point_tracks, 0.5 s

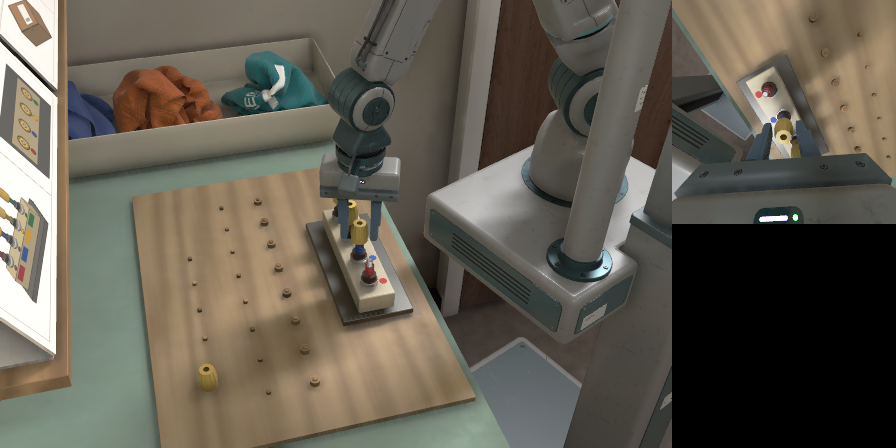R 35 9 1187, 1 78 63, -99 -7 9, 33. Base. Camera 867, 0 -78 -63
0: (359.4, 162.7, 1.112)
1: (376.2, 230.1, 1.185)
2: (340.8, 227.8, 1.190)
base: (0.000, 0.000, 0.000)

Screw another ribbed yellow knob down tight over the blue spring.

0: (359.7, 162.3, 1.111)
1: (367.7, 219.1, 1.204)
2: (349.3, 238.2, 1.169)
